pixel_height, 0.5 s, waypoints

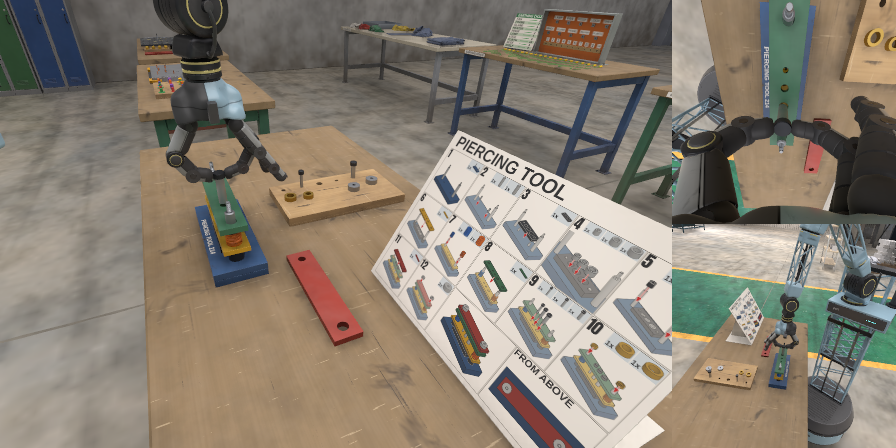R -211 305 635, 0 100 0, 91 0 41, 18, tips 0 -23 157, 30 96 176, 0 18 160, -30 108 171. Base. Camera 471, 1 54 84, 100 -1 0

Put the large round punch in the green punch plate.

R221179160501500500486t500504498i500500500m500493497r500500499 B500500500
